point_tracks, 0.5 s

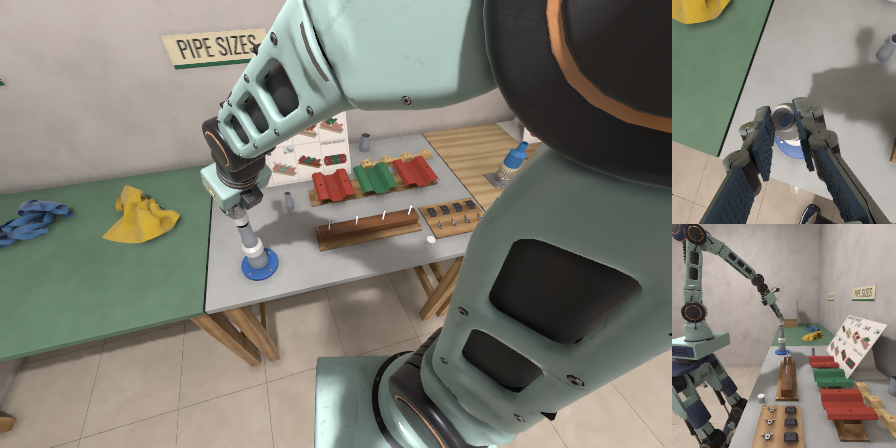R -225 -41 576, -37 24 90, 71 -55 44, 21. Base. Camera 691, 0 -63 -78
0: (236.0, 184.3, 0.469)
1: (226.2, 209.4, 0.567)
2: (242.2, 199.9, 0.585)
base: (0.000, 0.000, 0.000)

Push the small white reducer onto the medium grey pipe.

0: (237.2, 188.8, 0.479)
1: (231.5, 210.1, 0.582)
2: (239.2, 205.4, 0.591)
